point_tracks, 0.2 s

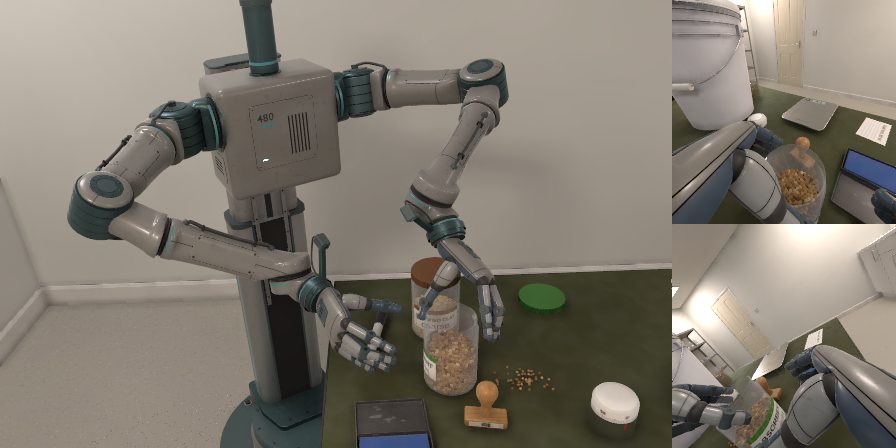R 91 170 952, 97 24 -5, -16 47 -87, 93, tips 15 -10 122, 21 103 119, 4 105 123, -13 105 119, -28 102 98. L 190 156 933, -27 96 -1, -81 -22 54, 93, tips 15 9 122, 21 -104 119, 4 -105 123, -13 -105 119, -28 -102 98. Camera 1460, -8 -88 -47
0: (319.1, 310.4, 0.958)
1: (393.9, 308.1, 1.001)
2: (388.3, 352.0, 0.902)
3: (0.015, -0.010, 0.122)
4: (0.021, 0.103, 0.119)
5: (0.004, 0.105, 0.123)
6: (-0.013, 0.105, 0.119)
7: (-0.028, 0.102, 0.098)
10: (475.1, 248.6, 0.935)
11: (423.1, 311.2, 0.964)
12: (489.3, 333.3, 0.903)
13: (0.015, 0.009, 0.122)
14: (0.021, -0.104, 0.119)
15: (0.004, -0.105, 0.123)
16: (-0.013, -0.105, 0.119)
17: (-0.028, -0.102, 0.098)

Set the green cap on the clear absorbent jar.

0: (337.8, 315.2, 0.956)
1: (411.9, 312.8, 0.999)
2: (408.4, 357.2, 0.901)
10: (482.5, 228.8, 0.930)
11: (430.6, 292.6, 0.961)
12: (497.9, 313.2, 0.900)
13: (0.014, 0.010, 0.122)
17: (-0.028, -0.101, 0.099)
